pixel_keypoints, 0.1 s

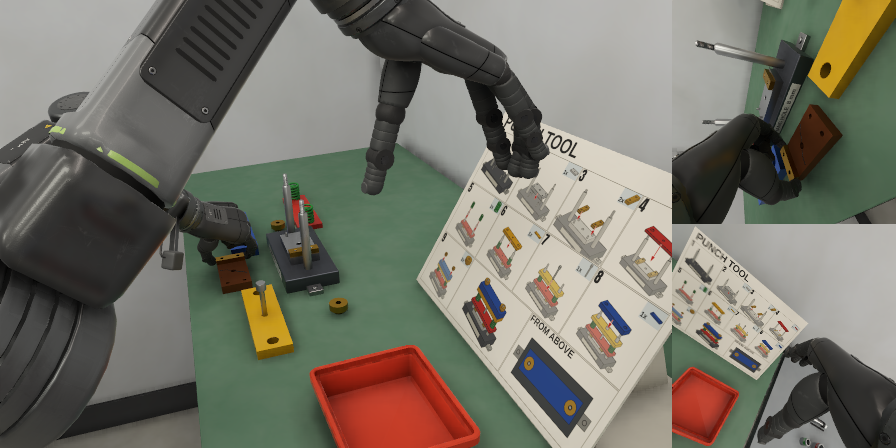R 86 -44 471, 7 91 40, 96 -17 22, 96, tips 15 -12 123, 21 106 124, 4 106 125, -13 107 122, -28 104 102. L -187 58 1045, -9 54 84, -96 17 -21, 30, tips 15 -15 125, 15 -77 126, 6 -44 74, -10 -40 66, -21 -39 59. Base. Camera 483, -7 -91 -40

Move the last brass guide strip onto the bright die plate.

R606179501537433500670400500 L389492500384550502404544499t501488498i501515497m500500497r500500497l501500497 B500500500
